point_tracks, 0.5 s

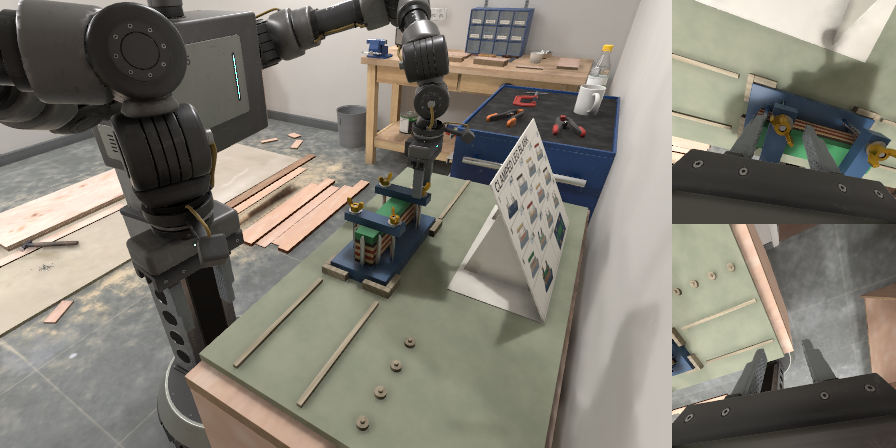R -161 101 486, 2 84 54, -63 43 -65, 50. L 203 -88 927, 2 84 54, -48 48 -73, 54. Base. Camera 600, -2 -84 -54
0: (183.2, 222.9, 0.421)
1: (228.1, 289.0, 0.508)
2: (180.5, 320.8, 0.463)
10: (426.0, 137.6, 0.862)
11: (415.6, 192.8, 0.900)
12: (425.4, 179.7, 0.955)
base: (0.000, 0.000, 0.000)

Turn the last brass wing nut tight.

0: (183.4, 222.6, 0.421)
1: (228.2, 288.7, 0.509)
2: (180.6, 320.4, 0.464)
10: (423.7, 122.2, 0.840)
11: (423.2, 180.1, 0.873)
12: (413.8, 166.3, 0.936)
base: (0.000, 0.000, 0.001)
